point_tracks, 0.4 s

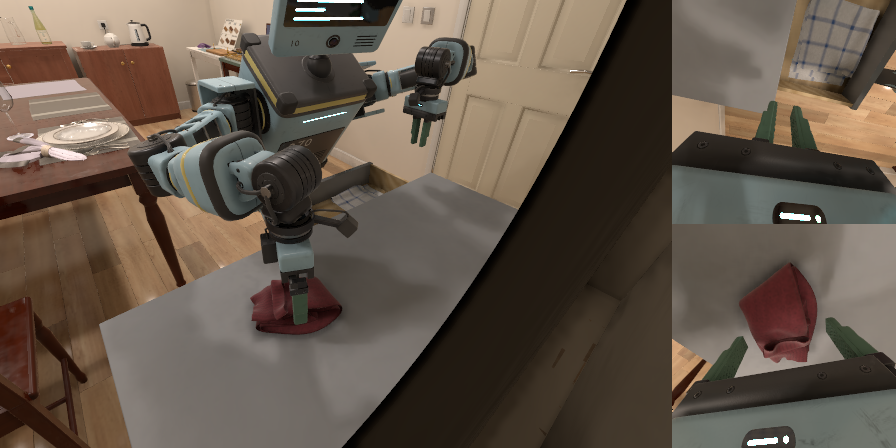R -70 109 525, -4 81 58, 26 57 -78, 110. L 245 -247 917, -2 81 58, -65 -45 61, 20. Base. Camera 1253, 2 -81 -58
0: (290.1, 230.7, 0.455)
1: (288.2, 261.7, 0.576)
2: (300.0, 318.1, 0.474)
10: (425.2, 97.4, 0.848)
11: (412.1, 137.9, 0.929)
12: (423.1, 141.8, 0.905)
base: (0.000, 0.000, 0.000)

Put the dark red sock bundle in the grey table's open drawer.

0: (291.2, 252.1, 0.479)
1: (290.3, 280.8, 0.592)
2: (300.2, 329.4, 0.506)
